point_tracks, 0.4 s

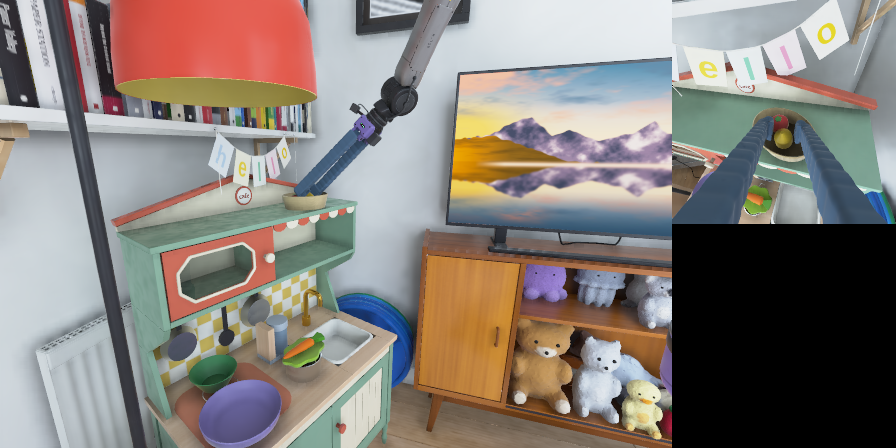R -94 -112 1066, -67 62 42, 50 -4 86, 47. Camera 1209, -1 -97 -24
0: (330.7, 165.6, 1.017)
1: (301.4, 189.6, 1.037)
2: (312.9, 190.6, 1.095)

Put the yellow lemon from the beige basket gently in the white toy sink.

0: (330.7, 168.8, 1.018)
1: (301.3, 192.6, 1.039)
2: (312.8, 193.5, 1.097)
